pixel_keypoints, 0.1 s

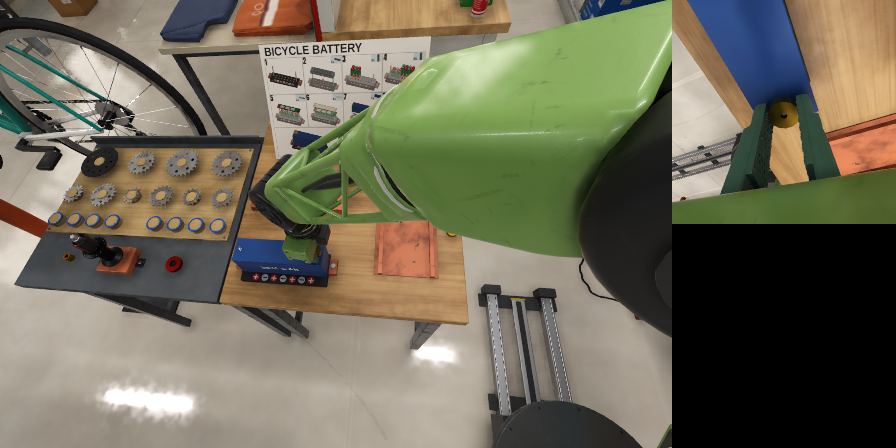R -45 65 698, 13 47 87, 23 -87 43, 24. Camera 727, -12 -47 -88

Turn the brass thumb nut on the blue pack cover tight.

R467505500475561495482525505
